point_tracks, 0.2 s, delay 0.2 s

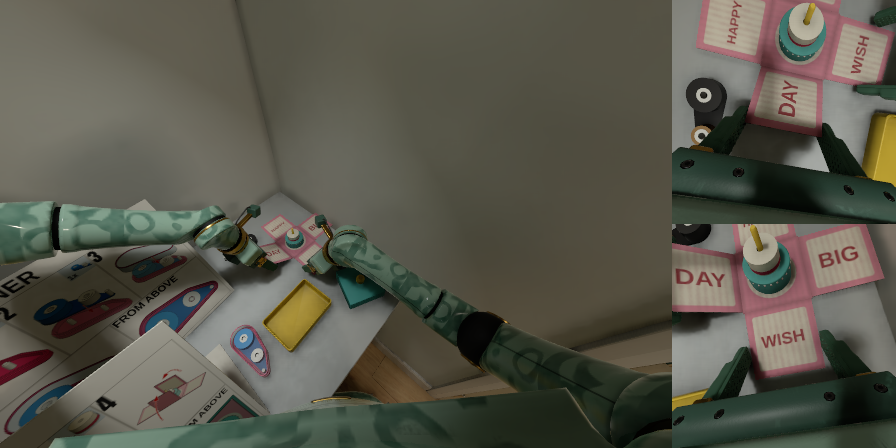R -54 100 675, -41 25 88, 67 -57 47, 84. L -207 92 644, 22 41 89, 73 53 -43, 84. Base. Camera 598, 0 -64 -77
0: (332.8, 251.1, 0.569)
1: (303.8, 268.5, 0.650)
2: (328.7, 246.1, 0.699)
10: (236.0, 241.4, 0.538)
11: (273.0, 266.9, 0.622)
12: (251.1, 245.1, 0.666)
base: (0.000, 0.000, 0.000)

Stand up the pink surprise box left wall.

0: (332.5, 252.2, 0.573)
1: (304.8, 269.1, 0.655)
2: (328.1, 247.8, 0.702)
10: (249.3, 223.2, 0.538)
11: (284.3, 250.6, 0.623)
12: (262.5, 230.8, 0.665)
